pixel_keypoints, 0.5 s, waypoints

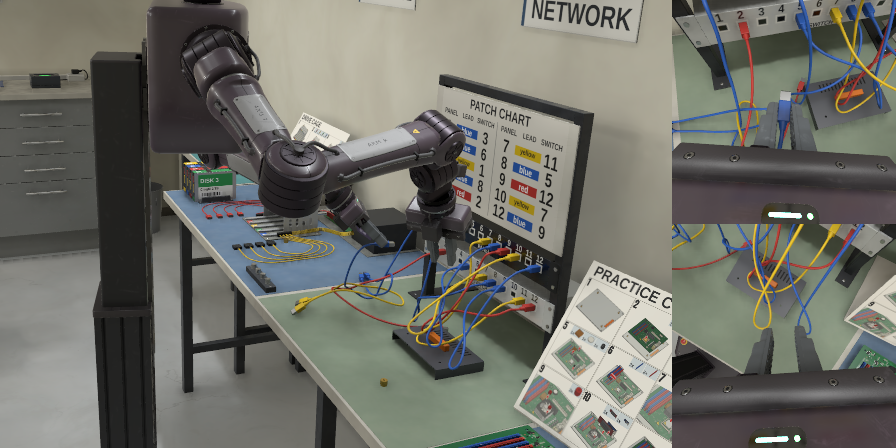R 202 61 1504, 17 75 64, 87 19 -45, 23. L 102 36 1813, 68 68 30, 10 32 -94, 13. Base. Camera 805, 4 -95 -31

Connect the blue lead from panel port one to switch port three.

R600474500595543500616550500 L528467485561519503557514495 B500500500
